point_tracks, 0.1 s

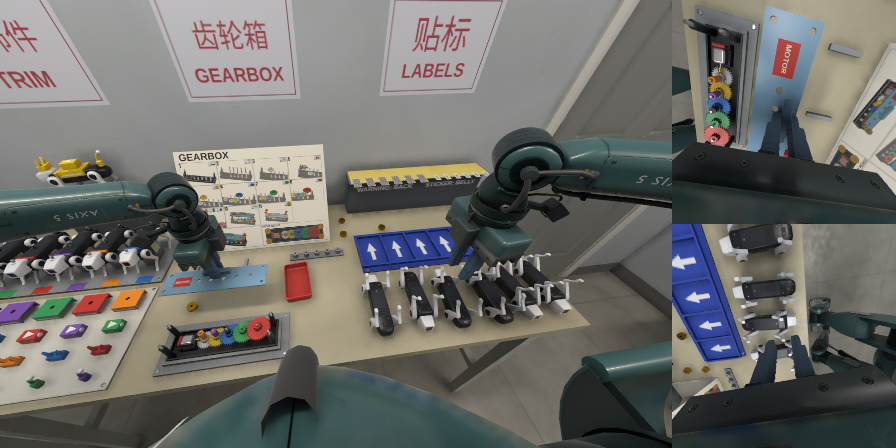R 228 78 409, 0 75 66, 22 65 -73, 21. L -275 106 514, -1 74 67, -13 -66 74, 11. Base. Head -8 42. Camera 533, 0 -74 -67
0: (489.7, 215.0, 0.330)
1: (452.8, 257.1, 0.425)
2: (467.0, 274.9, 0.394)
10: (193.7, 231.6, 0.434)
11: (217.0, 263.8, 0.525)
12: (213.5, 274.8, 0.503)
base: (0.000, 0.000, 0.000)
head: (-0.139, 0.731)

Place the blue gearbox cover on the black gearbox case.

0: (489.7, 214.9, 0.330)
1: (452.8, 257.0, 0.425)
2: (466.9, 274.8, 0.394)
10: (195.2, 244.6, 0.409)
11: (218.8, 278.5, 0.496)
12: (216.4, 286.3, 0.481)
head: (-0.140, 0.729)
